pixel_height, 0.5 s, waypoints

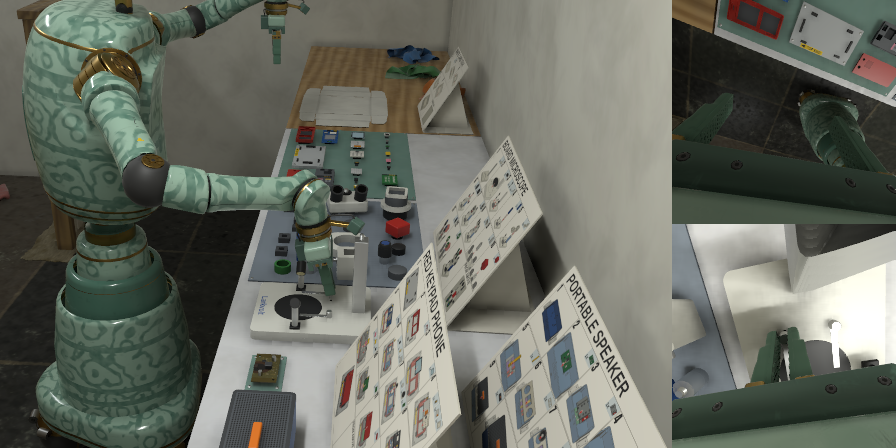R 10 776 1280, 24 97 0, 0 0 -100, 11. L -160 532 2192, 0 100 0, 10 0 -100, 110. Base. Camera 826, 1 44 90, 100 -3 0

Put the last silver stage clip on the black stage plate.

R329288045500497500489 L276054294 B500500500
